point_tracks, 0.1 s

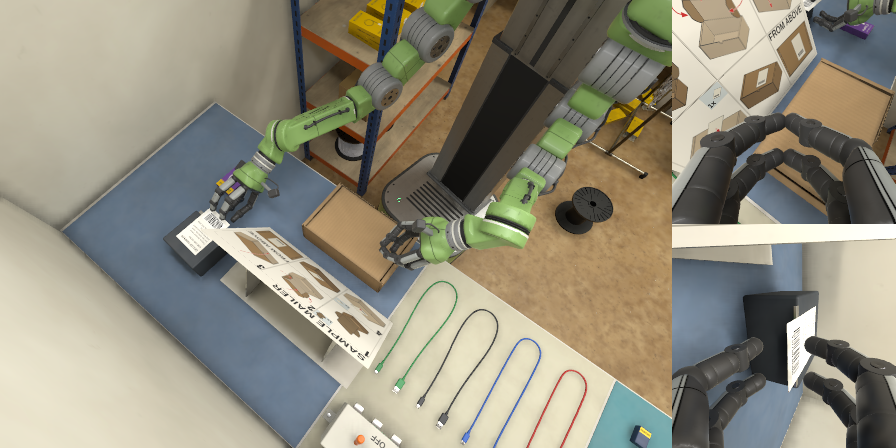R -290 -31 974, -63 78 8, -25 -10 -96, 36, tips 18 -26 147, 18 26 146, -18 26 146, -18 -26 146. L 120 56 823, -72 21 66, 11 -91 41, 0, tips 19 7 146, 18 -6 146, -18 -7 146, -18 6 146. Base. Camera 1763, 2 -41 -91
0: (251.8, 175.2, 0.964)
1: (229.6, 212.7, 1.001)
2: (218.1, 209.9, 0.947)
3: (0.018, -0.026, 0.147)
4: (0.018, 0.026, 0.146)
5: (-0.018, 0.026, 0.146)
6: (-0.018, -0.026, 0.146)
10: (438.3, 238.2, 0.744)
11: (389.5, 244.1, 0.827)
12: (389.1, 252.6, 0.819)
13: (0.019, 0.007, 0.146)
14: (0.018, -0.006, 0.146)
15: (-0.018, -0.007, 0.146)
16: (-0.018, 0.006, 0.146)
base: (0.000, 0.000, 0.000)

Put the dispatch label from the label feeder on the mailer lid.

0: (247.1, 178.9, 0.959)
1: (224.9, 216.4, 0.996)
2: (213.0, 213.8, 0.942)
5: (-0.018, 0.026, 0.147)
13: (0.019, 0.004, 0.144)
14: (0.018, -0.001, 0.145)
15: (-0.018, -0.003, 0.145)
16: (-0.018, 0.004, 0.145)
